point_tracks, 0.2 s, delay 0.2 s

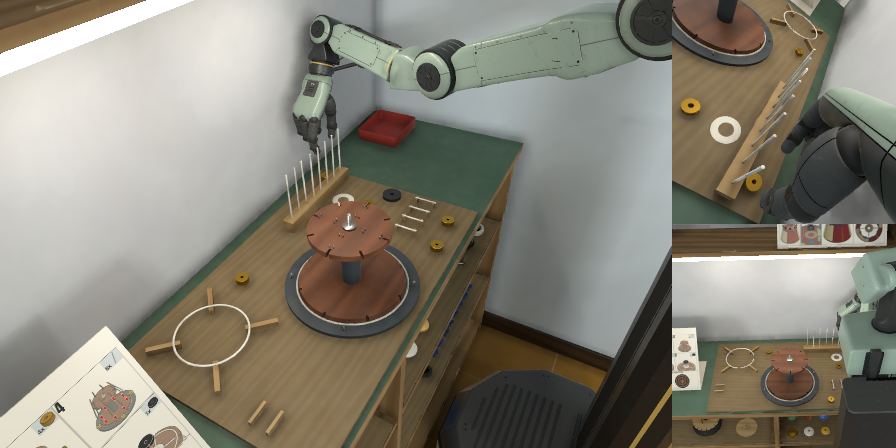R -32 -215 1283, 16 70 70, -52 66 -54, 32, tips 19 21 149, 20 91 150, 8 52 90, -14 48 79. Base. Camera 779, -5 -77 -63
0: (314.0, 99.3, 1.199)
1: (328.1, 134.3, 1.297)
2: (317.4, 145.6, 1.269)
3: (0.019, 0.021, 0.149)
4: (0.020, 0.091, 0.150)
5: (0.008, 0.052, 0.090)
6: (-0.014, 0.048, 0.079)
base: (0.000, 0.000, 0.000)

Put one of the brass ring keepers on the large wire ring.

0: (315.3, 115.3, 1.226)
1: (329.0, 148.4, 1.324)
2: (318.6, 159.8, 1.296)
5: (0.007, 0.052, 0.089)
